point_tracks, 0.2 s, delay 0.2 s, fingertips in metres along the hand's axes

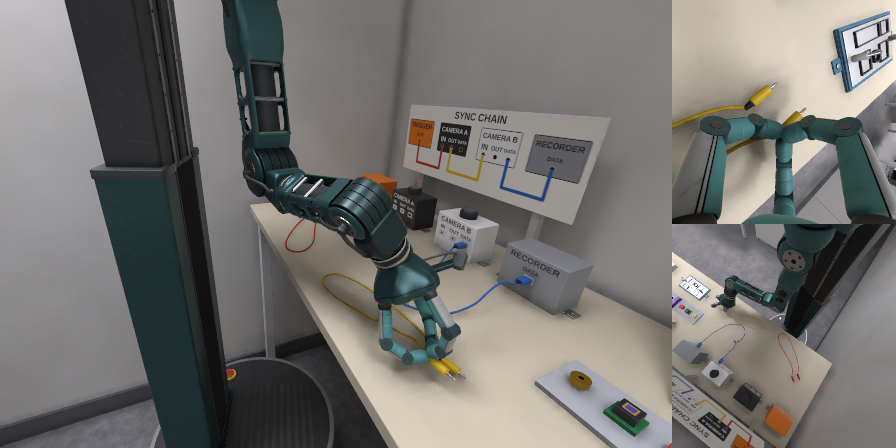R 138 195 441, 31 94 -12, -46 3 -89, 2, tips 0 -11 137, 5 3 134, -10 6 137. Base. Camera 377, 4 -92 -38
0: (402.6, 278.2, 0.456)
1: (432.4, 355.6, 0.451)
2: (429.5, 362.2, 0.431)
3 thumb: (0.000, -0.011, 0.137)
4 index: (0.005, 0.003, 0.134)
5 middle: (-0.010, 0.006, 0.137)
base: (0.000, 0.000, 0.000)

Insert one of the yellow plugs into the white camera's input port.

0: (402.5, 266.7, 0.470)
1: (434.3, 340.3, 0.465)
2: (433.0, 345.6, 0.447)
3 thumb: (0.000, -0.006, 0.134)
4 index: (0.004, 0.002, 0.133)
5 middle: (-0.005, 0.002, 0.133)
